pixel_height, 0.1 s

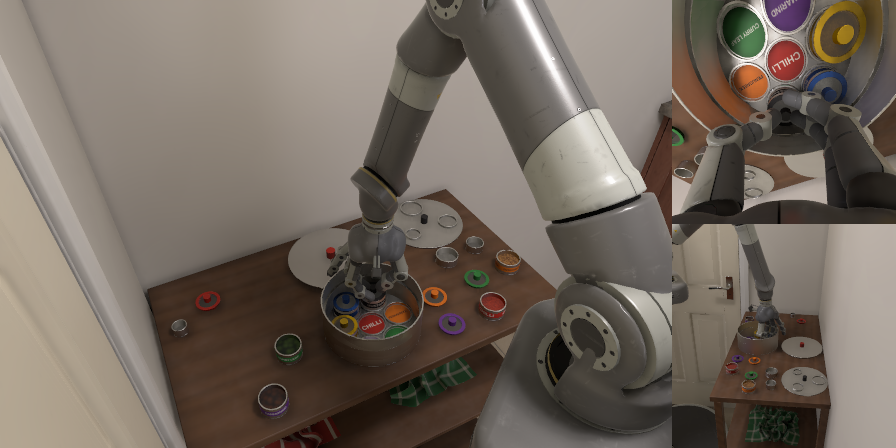R 47 807 757, -3 100 6, -99 -3 11, 10, tips 0 -15 175, 30 7 175, 0 18 179, -30 95 177. Base. Camera 870, -3 64 76, 100 4 0

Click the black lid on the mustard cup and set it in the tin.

R373283063499501500490t500500500i500502501m500499499r500500500 B500500500
